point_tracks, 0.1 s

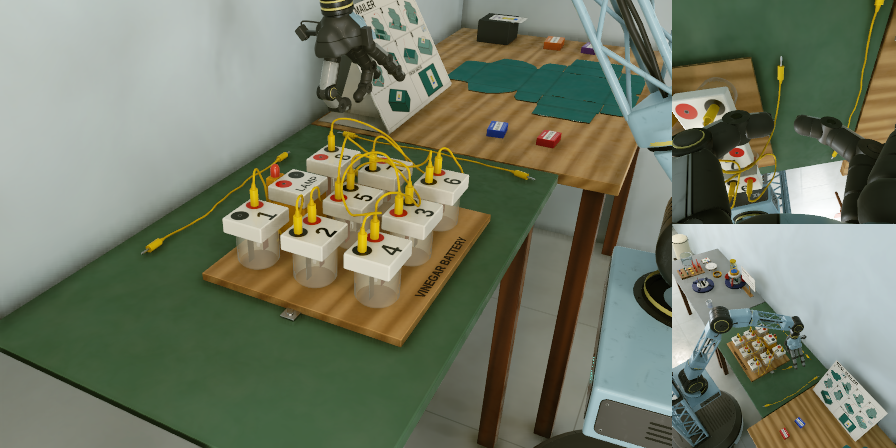R 32 -233 1293, 16 84 52, 60 -50 62, 20, tips 0 -23 157, 30 125 157, 0 21 160, -30 125 157. Base. Camera 598, 0 -87 -50
0: (342.0, 41.9, 1.231)
1: (345.6, 106.8, 1.281)
2: (357.6, 98.7, 1.306)
3: (0.000, -0.023, 0.157)
4: (0.030, 0.125, 0.157)
5: (0.000, 0.021, 0.160)
6: (-0.030, 0.125, 0.157)
base: (0.000, 0.000, 0.000)

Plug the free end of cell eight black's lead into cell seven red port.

0: (346.3, 67.5, 1.261)
1: (345.3, 129.3, 1.315)
2: (360.8, 122.5, 1.333)
3: (0.000, -0.022, 0.157)
4: (0.030, 0.125, 0.158)
5: (0.000, 0.021, 0.161)
6: (-0.030, 0.124, 0.157)
